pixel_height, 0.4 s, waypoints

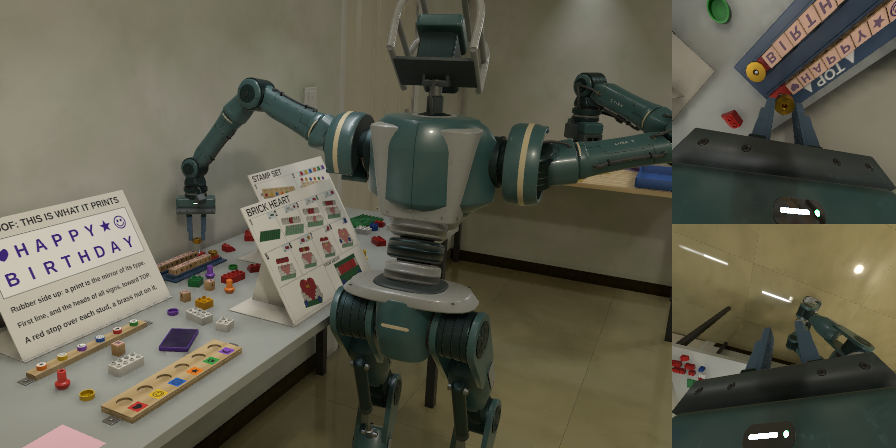R 631 288 1623, 0 100 1, 6 1 -100, 31. L -403 557 1833, -1 100 0, -99 -1 -15, 25. Base. Camera 633, 1 27 96, 100 -2 0

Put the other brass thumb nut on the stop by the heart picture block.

R578167345 L198237067500485500492 B500500500
